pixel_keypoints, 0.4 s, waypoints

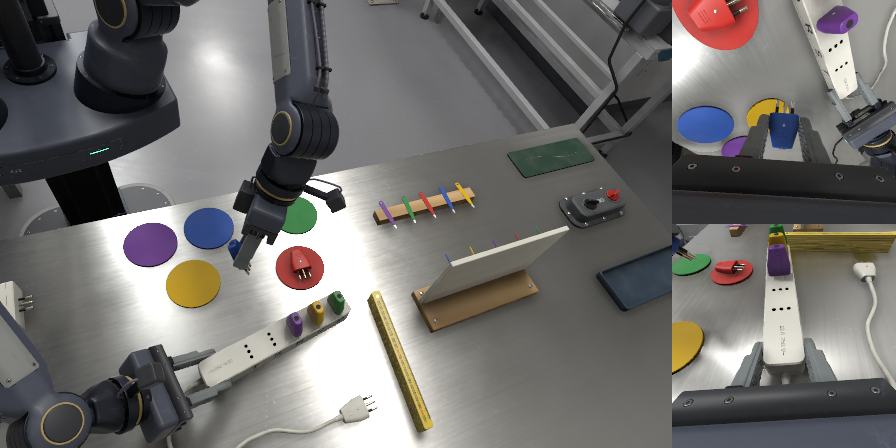R -184 223 682, 60 -2 80, 53 76 -38, 44. L -142 43 700, -46 73 52, 0 58 -81, 35. Camera 1589, 19 -54 -82

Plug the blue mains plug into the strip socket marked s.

R303757500370695498386742503 L477507481430604471424570451
